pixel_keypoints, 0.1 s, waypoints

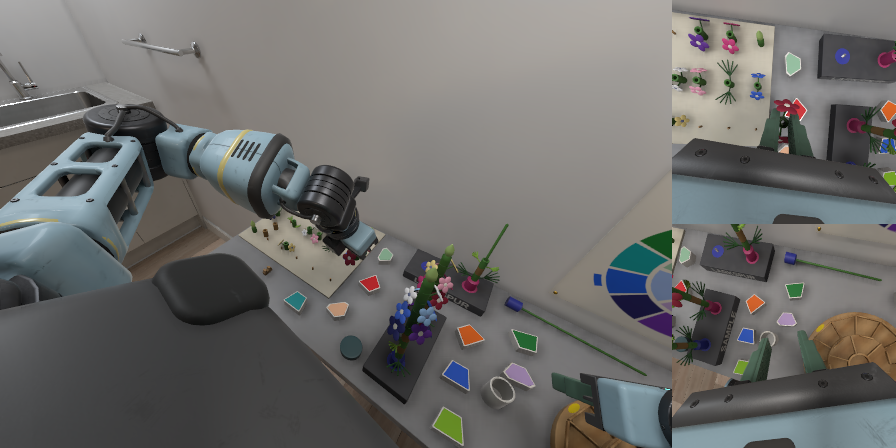R 322 213 333, 8 32 95, 98 12 -13, 38. L 47 58 554, 30 48 83, 70 48 -53, 13. Base. Head 44 42. Camera 529, 0 -74 -67

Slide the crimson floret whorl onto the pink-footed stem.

R855802503720736501768749502 L529479448546530456539522447 B500500500 E499500
